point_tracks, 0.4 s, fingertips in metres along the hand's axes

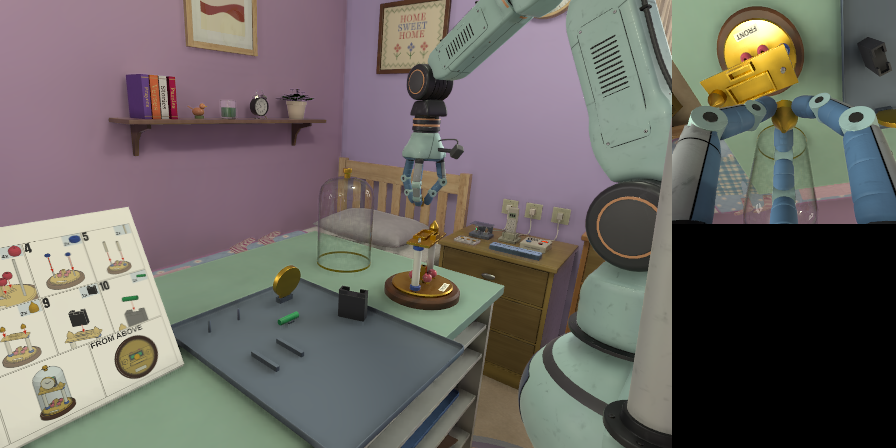R 192 -58 941, -3 96 27, -99 0 -10, 18, tips 0 -16 146, 14 8 146, -16 9 146. Base. Camera 1298, 3 -96 -27
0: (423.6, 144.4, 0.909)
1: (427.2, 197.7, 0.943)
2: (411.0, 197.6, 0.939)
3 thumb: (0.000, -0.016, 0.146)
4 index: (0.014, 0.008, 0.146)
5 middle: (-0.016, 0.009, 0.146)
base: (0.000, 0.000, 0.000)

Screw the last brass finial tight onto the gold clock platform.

0: (423.0, 164.1, 0.922)
1: (423.3, 215.8, 0.957)
2: (414.0, 216.1, 0.951)
3 thumb: (0.000, -0.004, 0.141)
4 index: (0.001, 0.001, 0.138)
5 middle: (-0.002, 0.001, 0.138)
